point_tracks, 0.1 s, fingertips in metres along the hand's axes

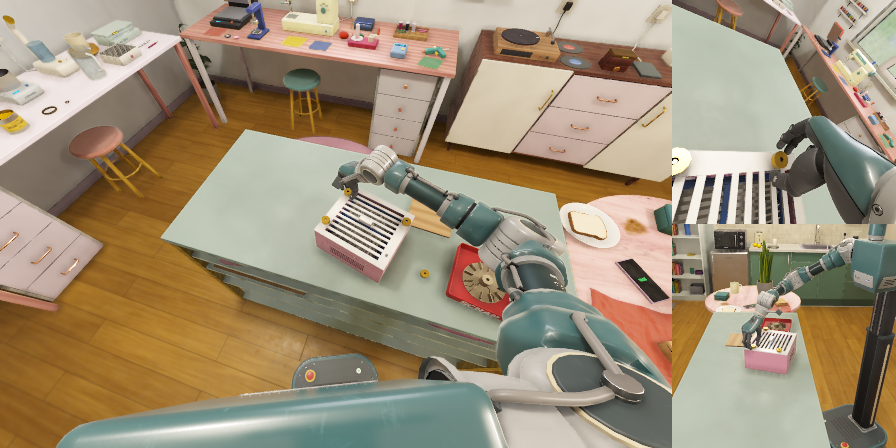R 40 -107 779, 0 53 85, -47 -75 47, 32, tips 15 23 125, 24 70 126, 6 70 126, -10 40 63, -21 39 59. Base. Head -5 58. Camera 738, 0 -53 -85
0: (349.2, 162.4, 0.677)
1: (351.4, 195.6, 0.767)
2: (343.5, 184.6, 0.791)
3 thumb: (0.015, 0.023, 0.125)
4 index: (0.024, 0.070, 0.126)
5 middle: (0.006, 0.070, 0.126)
6 ring: (-0.010, 0.040, 0.063)
7 little: (-0.021, 0.039, 0.059)
base: (0.000, 0.000, 0.000)
head: (-0.086, 1.012)

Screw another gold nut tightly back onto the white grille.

0: (349.3, 162.2, 0.676)
1: (353.3, 193.9, 0.769)
2: (341.0, 185.5, 0.787)
4 index: (0.024, 0.071, 0.126)
6 ring: (-0.010, 0.040, 0.064)
7 little: (-0.021, 0.039, 0.060)
head: (-0.084, 1.009)
